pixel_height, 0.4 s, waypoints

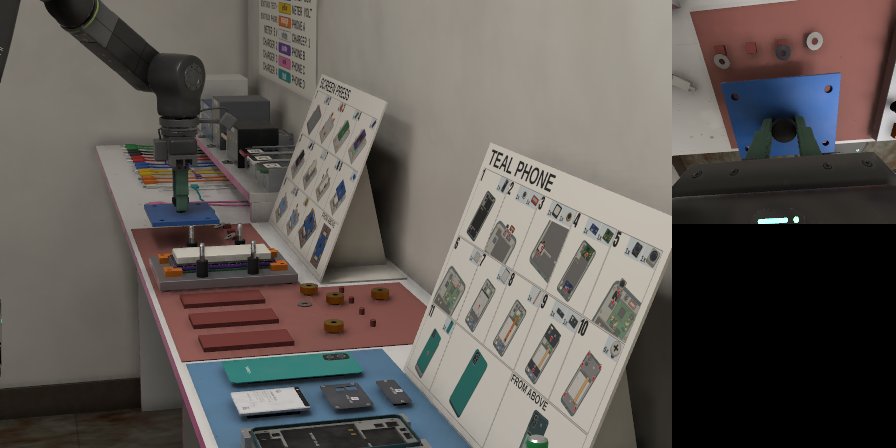R -270 426 1947, 0 100 0, 26 0 -96, 29. Base. Camera 498, 0 23 97, 100 -1 0

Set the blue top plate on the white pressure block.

R202194112500500500472 B500500500
